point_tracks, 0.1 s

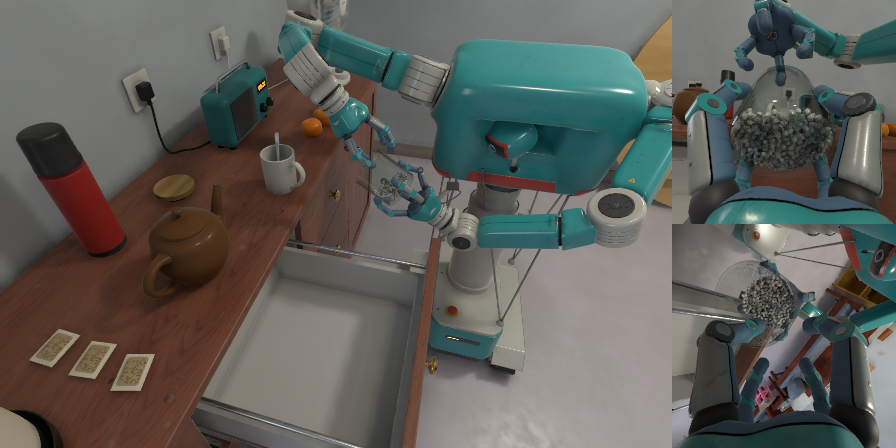R 86 -152 783, 65 62 44, 64 -15 -75, 55, tips 0 -35 123, 34 0 123, 0 34 123, -34 0 124. L 123 -94 844, -83 -53 -16, 55 -84 -5, 81, tips 0 47 123, 50 0 123, 0 -48 123, -46 0 123. Camera 770, -2 -74 -67
0: (339.3, 107.4, 0.731)
1: (363.4, 155.8, 0.811)
2: (389.5, 145.4, 0.755)
3: (0.000, -0.035, 0.123)
4: (0.034, 0.000, 0.123)
5: (0.000, 0.034, 0.123)
6: (-0.034, 0.000, 0.124)
10: (431.1, 209.9, 0.863)
11: (401.7, 162.6, 0.841)
12: (377.0, 200.1, 0.847)
13: (0.000, 0.047, 0.123)
14: (0.050, 0.000, 0.123)
15: (0.000, -0.048, 0.123)
16: (-0.046, 0.000, 0.123)

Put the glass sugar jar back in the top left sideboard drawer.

0: (344.9, 114.1, 0.738)
1: (368.6, 161.3, 0.818)
2: (394.0, 151.7, 0.763)
3: (0.000, -0.034, 0.123)
4: (0.033, 0.000, 0.123)
5: (0.000, 0.032, 0.123)
6: (-0.032, 0.000, 0.124)
10: (431.2, 209.7, 0.863)
11: (400.0, 165.1, 0.841)
12: (378.9, 197.2, 0.846)
13: (0.000, 0.017, 0.115)
14: (0.007, 0.000, 0.110)
15: (0.000, -0.005, 0.109)
16: (-0.004, 0.000, 0.108)
